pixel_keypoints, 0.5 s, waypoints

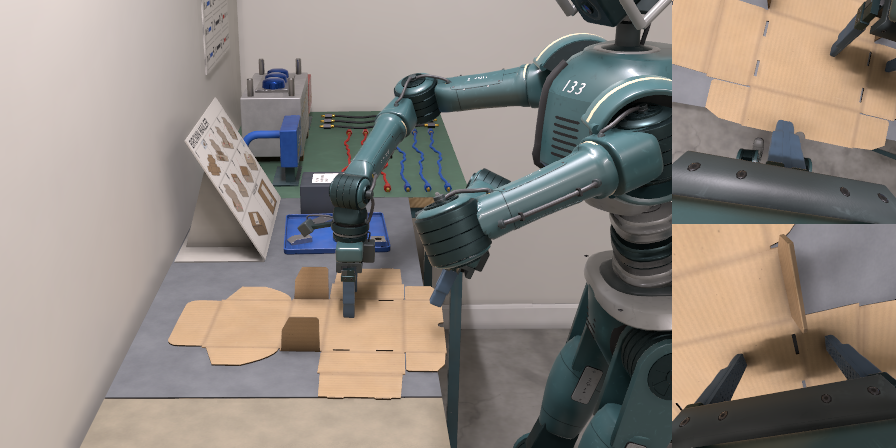R 27 138 1728, 1 94 34, 6 -34 94, 105. L 174 127 1581, -37 87 34, 5 -35 94, 0. Base. Camera 727, -2 -94 -34

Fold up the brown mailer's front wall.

R513527502513639500515596503 L648525506615609505615616505 B500500500
